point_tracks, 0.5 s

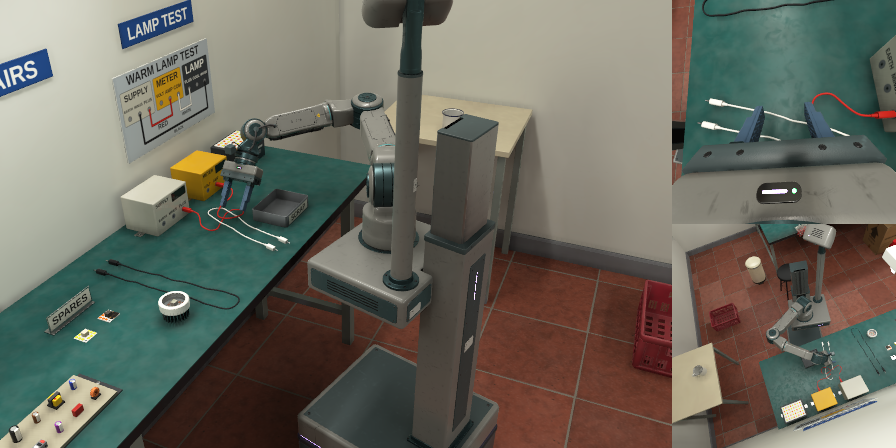R -298 -56 1909, -25 96 -9, -91 -20 36, 56. Base. Camera 1008, -1 -86 -51
0: (243.3, 164.3, 1.920)
1: (243.7, 206.3, 1.896)
2: (221.4, 201.3, 1.923)
base: (0.000, 0.000, 0.000)

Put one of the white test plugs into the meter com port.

0: (246.9, 165.6, 1.910)
1: (258.3, 206.6, 1.894)
2: (232.2, 206.2, 1.898)
